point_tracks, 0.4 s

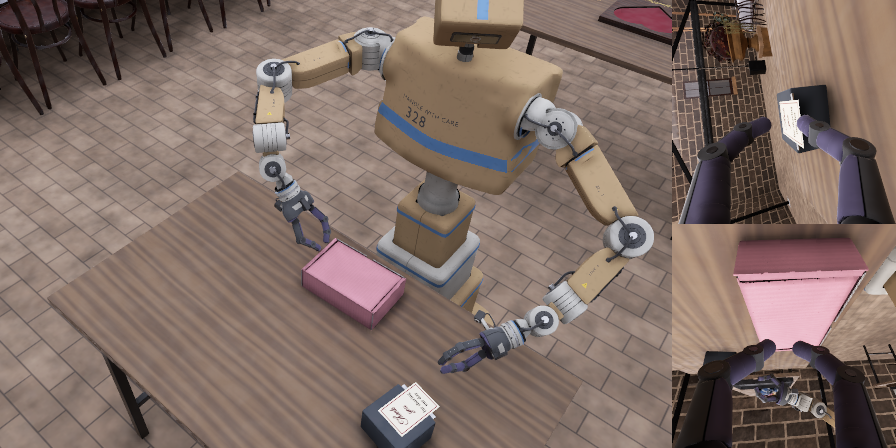R -39 47 1552, 50 80 33, 63 -60 50, 16, tips 0 -16 146, 0 16 146. L 246 315 1344, -91 41 -2, 25 60 76, 25, tips 0 21 146, 0 -21 146. Base. Camera 1282, 3 -71 -71
0: (295.7, 203.4, 1.512)
1: (315.3, 245.3, 1.543)
2: (324.2, 236.8, 1.561)
3: (0.000, -0.016, 0.146)
4: (0.000, 0.016, 0.146)
10: (493.2, 341.6, 1.347)
11: (445.8, 367.9, 1.361)
12: (443.6, 359.3, 1.327)
13: (0.000, 0.021, 0.146)
14: (0.000, -0.021, 0.146)
base: (0.000, 0.000, 0.000)

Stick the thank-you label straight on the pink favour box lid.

0: (294.2, 202.9, 1.511)
1: (314.8, 243.9, 1.544)
2: (322.3, 236.7, 1.559)
4: (0.000, 0.014, 0.147)
10: (501.0, 350.3, 1.348)
11: (451.1, 372.1, 1.356)
12: (451.5, 363.7, 1.320)
14: (0.000, -0.020, 0.146)
